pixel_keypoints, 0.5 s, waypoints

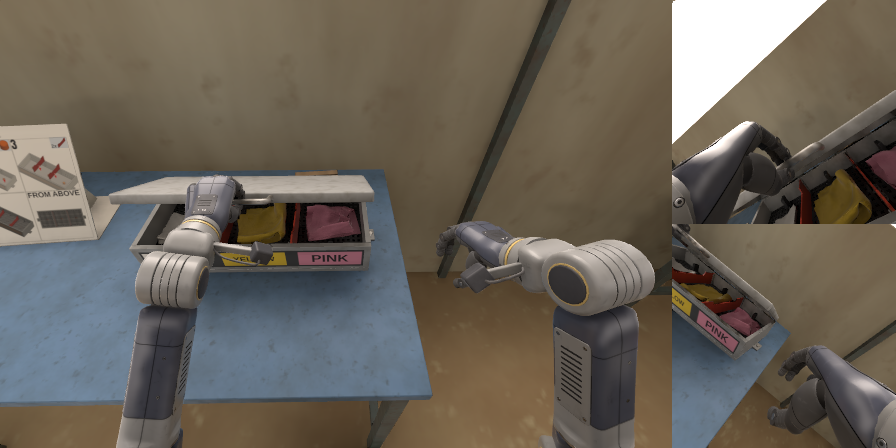R 209 74 536, -11 55 83, -17 -83 53, 46, tips 15 16 124, 24 77 125, 6 78 125, -10 40 66, -22 39 60. L -193 -44 585, -1 0 100, 1 100 0, 1, tips 15 -38 124, 22 -54 125, 5 -55 124, -10 -43 56, -22 -42 51. Base. Head 0 45. Camera 616, 0 -70 -71

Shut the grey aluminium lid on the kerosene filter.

R650508496622585500609538495t500501500i500500500m500500500r500500500l500500500 L381505529404511523404499524t501474488i498514494m500510495r500500499l500500500 B500500500
